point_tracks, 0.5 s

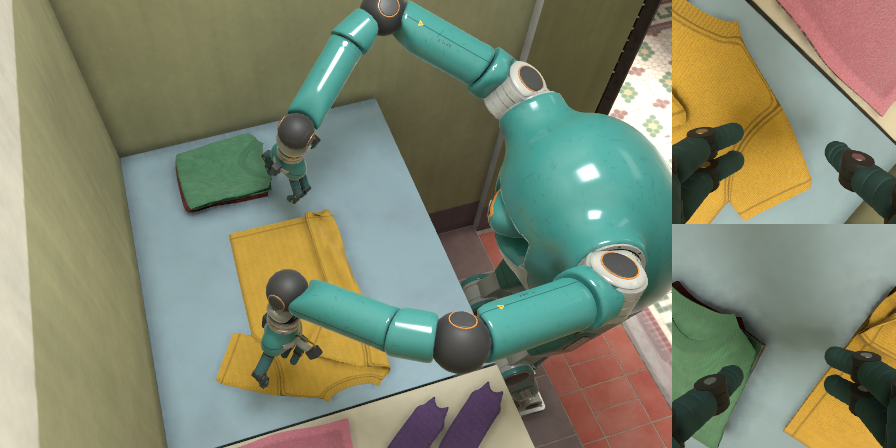R -121 -94 1551, -18 37 91, 69 71 -15, 60, tips 0 -39 145, 12 38 147, -12 38 146. L -113 277 1309, -13 70 70, -58 51 -63, 60, tips 0 39 145, 12 -38 147, -12 -37 146. Base. Camera 1340, -2 -55 -84
0: (288.2, 157.3, 1.442)
1: (269.9, 169.3, 1.557)
2: (293.8, 193.8, 1.545)
3: (0.000, -0.039, 0.145)
4: (0.012, 0.038, 0.147)
5: (-0.012, 0.038, 0.146)
10: (281.2, 329.8, 1.225)
11: (262.9, 380.6, 1.284)
12: (289.3, 353.8, 1.334)
13: (0.000, 0.039, 0.145)
14: (0.012, -0.038, 0.147)
15: (-0.012, -0.037, 0.146)
base: (0.000, 0.000, 0.000)

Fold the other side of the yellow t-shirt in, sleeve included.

0: (288.1, 157.5, 1.442)
1: (269.8, 169.4, 1.557)
2: (293.8, 194.0, 1.545)
10: (281.1, 330.1, 1.225)
11: (262.8, 381.0, 1.284)
12: (289.3, 353.9, 1.334)
15: (-0.012, -0.038, 0.146)
base: (0.023, 0.000, 0.009)
